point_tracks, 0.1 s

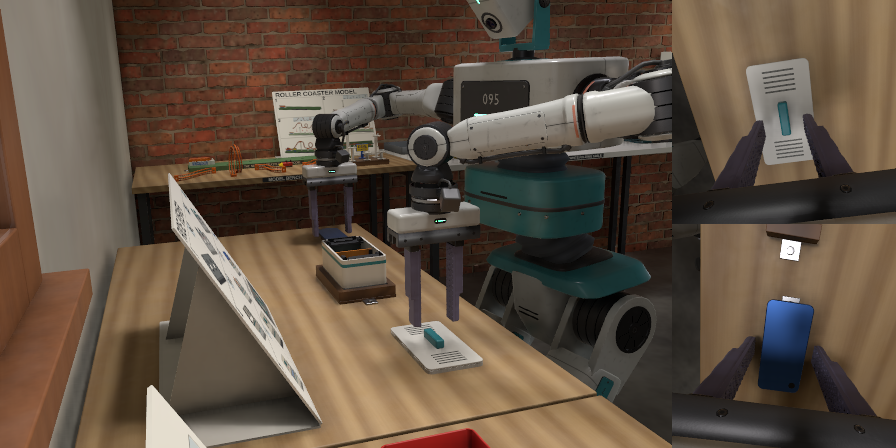R -10 14 1587, 4 97 23, -96 10 -26, 75. L 149 138 955, 4 97 23, -96 10 -25, 50. Base. Camera 416, -4 -97 -23
0: (329.0, 181.7, 1.560)
1: (349.0, 226.6, 1.599)
2: (313.0, 230.5, 1.575)
10: (432.6, 237.2, 0.927)
11: (411.6, 316.5, 0.947)
12: (454.2, 310.2, 0.964)
base: (0.000, 0.000, 0.000)

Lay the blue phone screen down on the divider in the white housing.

0: (329.0, 182.8, 1.561)
1: (348.9, 227.7, 1.600)
2: (312.9, 231.5, 1.576)
10: (432.5, 237.2, 0.927)
11: (411.5, 316.5, 0.947)
12: (454.1, 310.2, 0.964)
